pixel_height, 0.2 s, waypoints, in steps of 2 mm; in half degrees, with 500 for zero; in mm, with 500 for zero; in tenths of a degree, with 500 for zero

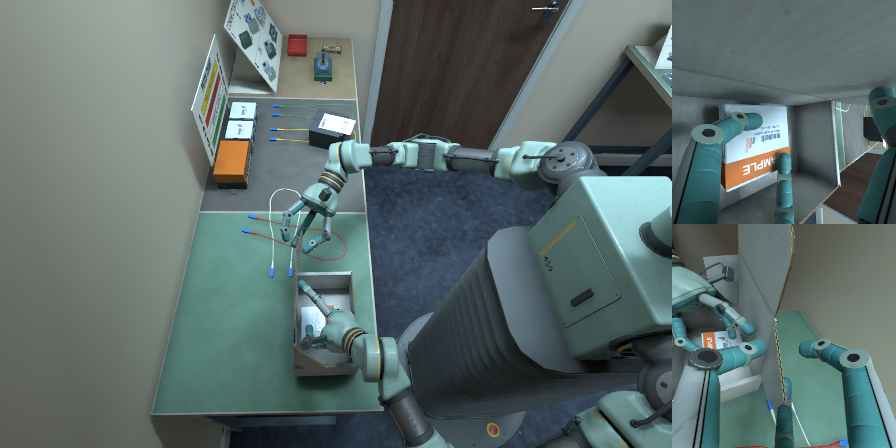R -62 728 429, -48 38 -79, -81 16 56, 48, tips 0 -32 145, 24 14 144, -31 19 145. L -8 849 298, -50 64 58, -42 -77 48, 98, tips 0 99 136, 31 -18 146, -32 -18 146. Base. Camera 1774, 4 83 55, 100 -4 0

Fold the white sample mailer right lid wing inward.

R309245523500513500510t500495501i508504502m500499502 L317315460499500500506t500500500i503495501m499494501
